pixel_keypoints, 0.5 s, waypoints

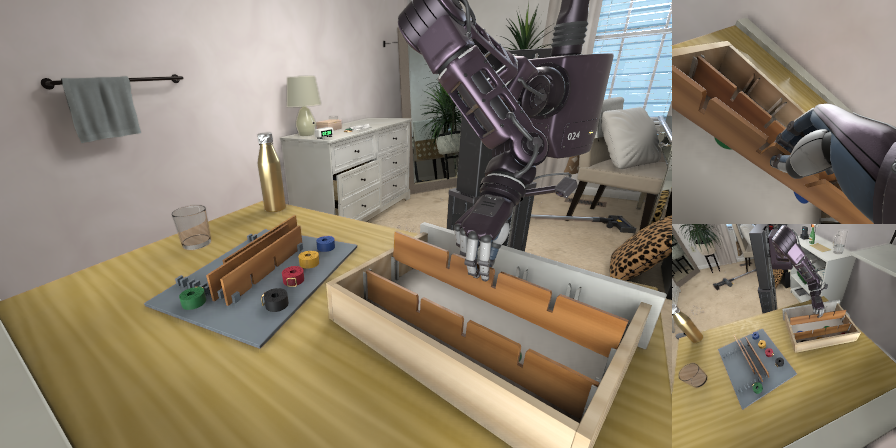R 231 74 529, 2 94 33, -76 23 -61, 1, tips 13 32 104, 20 46 105, 5 46 105, -9 36 47, -18 35 43. Base. Camera 391, -7 -92 -39

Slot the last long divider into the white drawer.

R652469514646576507642581513t505532482i496484493m499484491r500500500l500500500 B500500500
